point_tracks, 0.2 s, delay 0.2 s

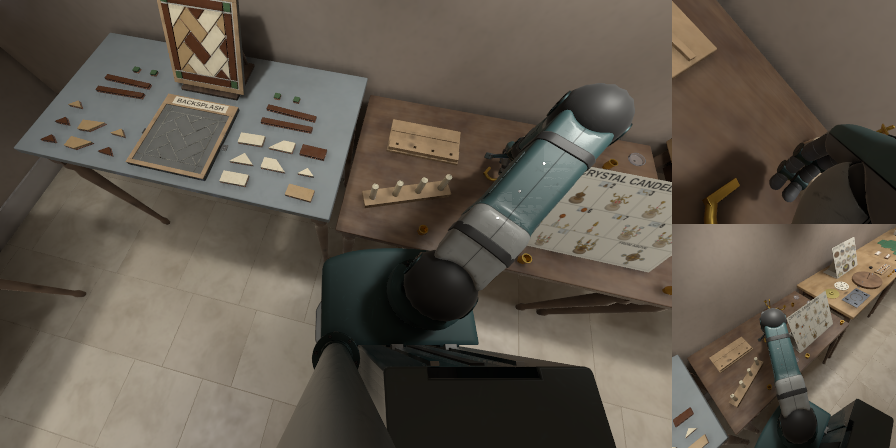R 608 -210 951, 18 46 87, 45 -83 34, 37, tips 16 20 124, 24 72 125, 6 71 125. Base. Head 0 69. Camera 873, 0 -36 -93
0: (516.1, 141.0, 0.846)
1: (500.3, 171.1, 0.941)
2: (503.9, 159.4, 0.960)
3: (0.016, 0.020, 0.124)
4: (0.024, 0.072, 0.125)
5: (0.006, 0.071, 0.125)
base: (0.000, 0.000, 0.000)
head: (0.000, 1.200)

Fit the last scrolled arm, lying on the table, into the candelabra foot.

0: (524.3, 144.7, 0.847)
1: (510.0, 175.7, 0.934)
2: (511.4, 166.2, 0.956)
3: (0.015, 0.025, 0.124)
4: (0.024, 0.068, 0.125)
5: (0.006, 0.068, 0.125)
head: (0.000, 1.198)
